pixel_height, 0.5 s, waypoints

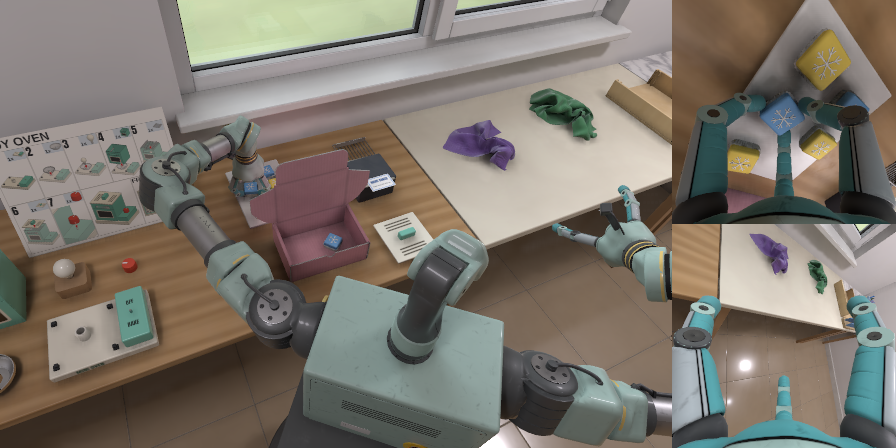R 590 668 575, 13 50 86, 98 -22 -3, 142, tips 0 -82 147, 71 41 147, -71 41 147. L -194 948 908, -2 98 18, -9 -18 98, 43, tips 0 27 146, 28 -16 146, -25 -14 146. Base. Camera 975, 5 77 64, 100 -6 0

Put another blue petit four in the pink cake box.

R599224307500500500500 L235183102500479500484t500496499i493504499m506502499 B500500500
